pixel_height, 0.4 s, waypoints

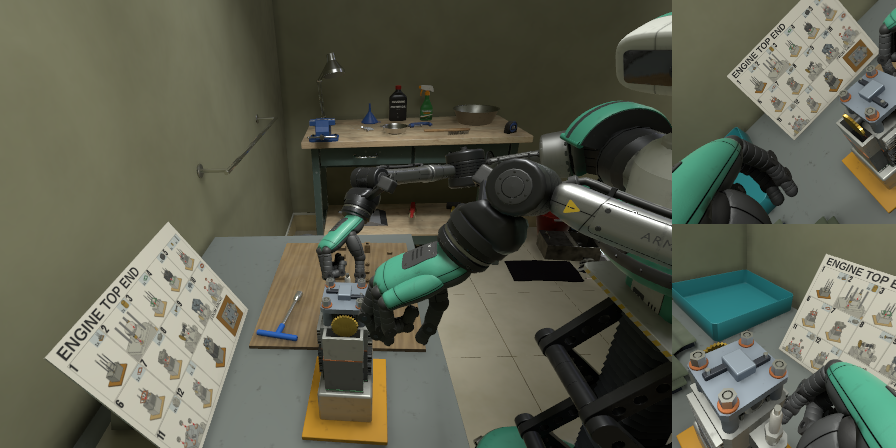R 5 437 610, 19 88 -44, -91 -1 -41, 14, tips 15 27 124, 16 67 126, 6 43 75, -10 40 66, -21 39 60. L 71 332 366, 2 100 0, 98 -2 -22, 24, tips 15 -28 124, 24 -66 125, 6 -67 125, -10 -40 66, -21 -39 59. Base. Camera 646, -2 44 90, 100 4 0

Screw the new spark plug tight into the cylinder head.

R347289205500500500500t500500501i500500500m500500500r500500500l500500500 L404332314500500500499t500500500r500500500l500500500 B500500500
